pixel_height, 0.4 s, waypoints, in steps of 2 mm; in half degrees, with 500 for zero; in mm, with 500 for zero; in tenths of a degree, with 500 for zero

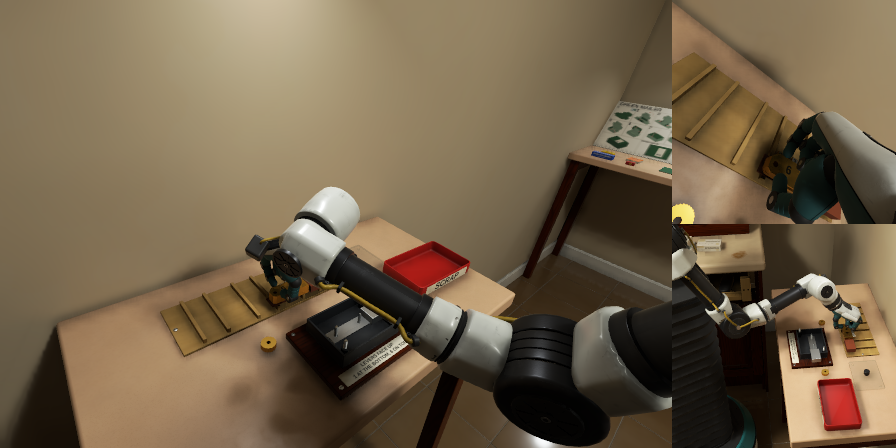R -65 419 503, 1 100 -1, -62 1 78, 11, tips 18 28 107, 18 64 108, 6 43 67, -10 40 59, -21 40 54. Base. Camera 1313, 4 47 88, 100 -9 0

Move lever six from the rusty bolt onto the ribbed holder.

R279284455500500500489t501512495i502488495m500500497r500501498l500501498 B500500500
